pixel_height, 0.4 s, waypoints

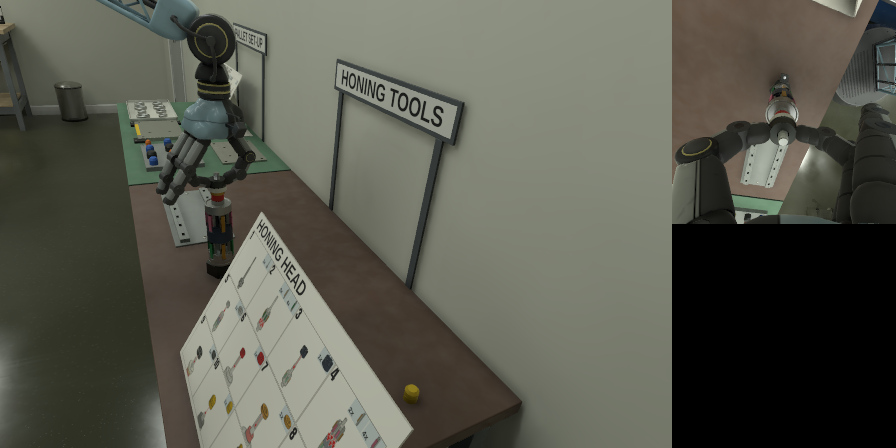R -219 358 788, -2 100 -3, -77 -4 -64, 28, tips 0 -28 158, 30 107 171, 0 23 160, -30 100 175. Camera 580, 4 48 88, 100 -9 0

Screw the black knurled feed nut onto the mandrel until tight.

R215183222499519500503t500499500i500500501m500501500r500500500
